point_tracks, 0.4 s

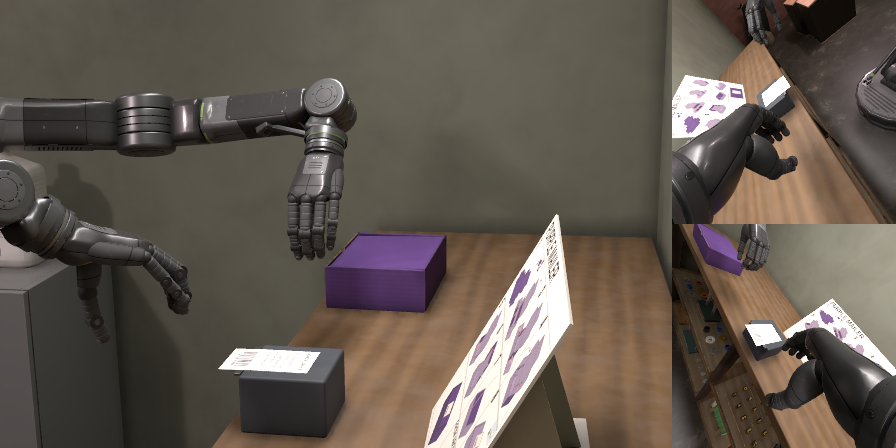R -229 107 1233, 25 91 33, 85 -37 37, 76, tips 15 2 124, 21 92 126, 4 92 125, -12 92 122, -28 94 107. L -43 33 1582, 2 98 22, 23 -22 95, 34, tips 15 -22 124, 21 -71 125, 4 -71 125, -12 -72 122, -27 -74 109. Base. Camera 1398, -2 -97 -22
0: (103.9, 220.8, 1.194)
1: (98.8, 332.1, 1.216)
2: (175.0, 299.0, 1.251)
3: (0.015, 0.002, 0.124)
4: (0.021, 0.092, 0.126)
5: (0.004, 0.092, 0.125)
6: (-0.012, 0.092, 0.122)
7: (-0.028, 0.094, 0.107)
10: (303.9, 165.7, 1.555)
11: (310.8, 241.2, 1.607)
12: (301.5, 249.9, 1.556)
13: (0.015, -0.022, 0.124)
14: (0.021, -0.071, 0.125)
15: (0.004, -0.071, 0.125)
16: (-0.012, -0.072, 0.122)
17: (-0.027, -0.074, 0.109)
base: (0.000, 0.000, 0.000)

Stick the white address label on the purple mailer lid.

0: (93.8, 226.2, 1.250)
1: (116.6, 327.1, 1.276)
2: (170.2, 297.4, 1.285)
3: (0.015, 0.016, 0.124)
4: (0.021, 0.083, 0.126)
5: (0.004, 0.085, 0.125)
6: (-0.012, 0.083, 0.122)
7: (-0.028, 0.084, 0.109)
10: (303.6, 165.5, 1.555)
11: (310.6, 241.1, 1.607)
12: (301.2, 249.7, 1.556)
14: (0.021, -0.072, 0.126)
16: (-0.012, -0.073, 0.122)
